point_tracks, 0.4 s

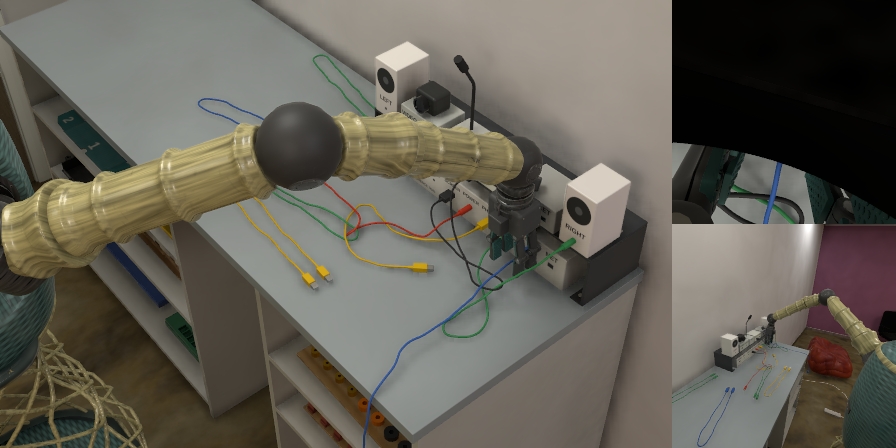R 323 56 1810, 11 69 72, 61 53 -60, 46. Base. Camera 2202, -4 -73 -68
0: (513.6, 207.7, 1.724)
1: (499.2, 244.2, 1.830)
2: (525.2, 264.0, 1.790)
base: (0.000, 0.000, 0.000)

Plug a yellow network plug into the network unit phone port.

0: (508.4, 196.3, 1.696)
1: (494.1, 234.0, 1.801)
2: (520.4, 253.9, 1.762)
